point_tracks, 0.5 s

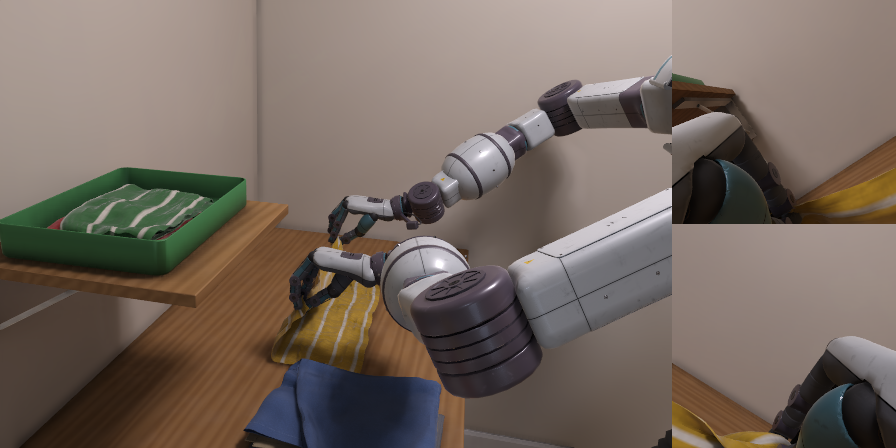R 2 35 1536, -60 70 38, -77 -64 -4, 0, tips 20 45 154, 30 64 155, 6 64 155. L -65 152 1173, -60 72 34, 78 63 4, 0, tips 21 -47 154, 31 -62 155, 6 -61 154. Base. Camera 669, 4 -94 -33
0: (363.9, 203.8, 1.490)
1: (338.7, 238.8, 1.536)
2: (332.8, 233.9, 1.535)
3: (0.020, 0.045, 0.154)
4: (0.030, 0.064, 0.155)
5: (0.006, 0.064, 0.155)
10: (338.8, 256.7, 1.132)
11: (306.7, 301.8, 1.173)
12: (298.9, 295.6, 1.172)
13: (0.021, -0.047, 0.154)
14: (0.031, -0.062, 0.155)
15: (0.006, -0.061, 0.154)
base: (0.000, 0.000, 0.000)

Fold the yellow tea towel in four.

0: (376.2, 214.6, 1.492)
1: (349.3, 248.5, 1.537)
2: (343.6, 243.5, 1.536)
3: (0.022, 0.056, 0.151)
4: (0.029, 0.055, 0.152)
5: (0.006, 0.061, 0.154)
10: (361.8, 273.3, 1.130)
11: (326.5, 316.5, 1.170)
12: (319.0, 310.1, 1.169)
13: (0.023, -0.065, 0.148)
14: (0.029, -0.051, 0.151)
15: (0.006, -0.058, 0.152)
